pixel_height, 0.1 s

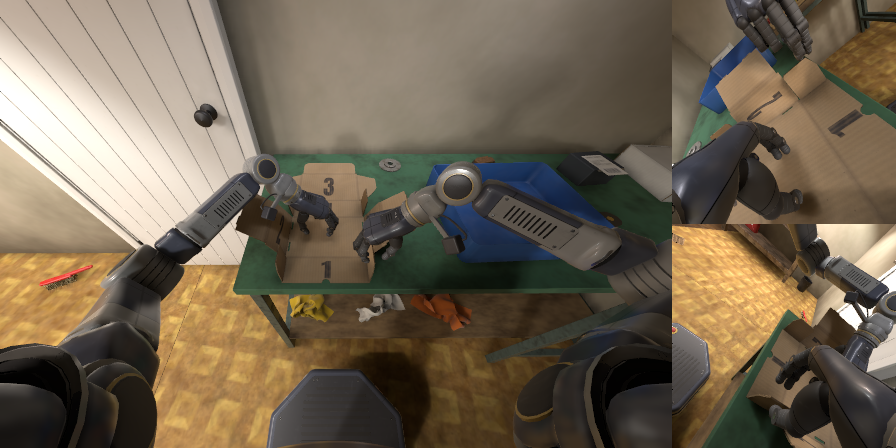R 94 452 281, 0 100 0, -100 0 0, 28, tips 15 25 124, 23 69 126, 6 69 125, -10 40 66, -21 39 60. L -53 517 406, 2 100 0, -100 2 0, 49, tips 15 -15 124, 24 -79 125, 6 -79 125, -10 -40 66, -22 -39 59. Base. Head 0 50. Camera 553, 0 77 64, 100 0 0

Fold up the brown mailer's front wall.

R375255099500500500498t500502500i500497500m500498500r500500500l500500500 L317230035500500500499t500500500i500500500m500500501r500500500l500500500 B500500500
